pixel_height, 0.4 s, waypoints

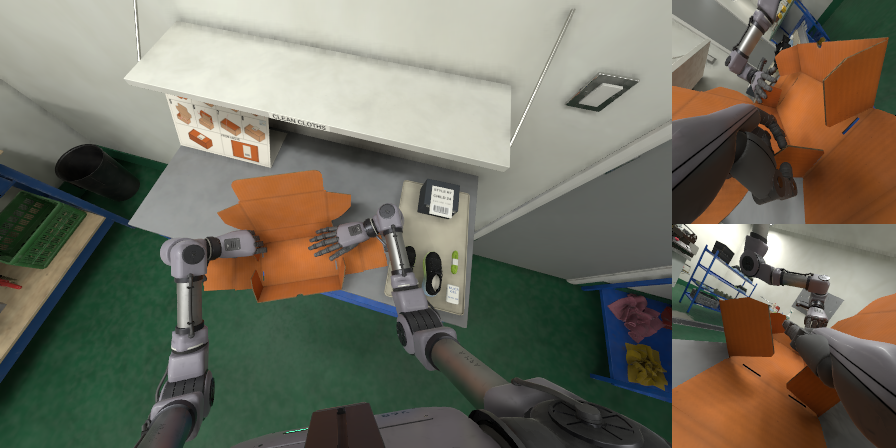R 2 770 198, -47 86 -20, -84 -50 -20, 28, tips 56 104 74, 30 141 100, 5 153 102, -20 145 98, -44 122 85. L -269 723 197, 7 94 33, -99 10 -10, 8, tips 16 -29 108, 22 -62 110, 5 -43 74, -11 -40 66, -27 -38 60. Base. Head -8 69. Camera 788, 0 93 36, 100 0 0

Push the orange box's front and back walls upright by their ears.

R336251016499500500499t499500500i500503497r500500500l500501500 L255246065500501500493t500496500i500508500m500500500r500500500l500500500 B500500500
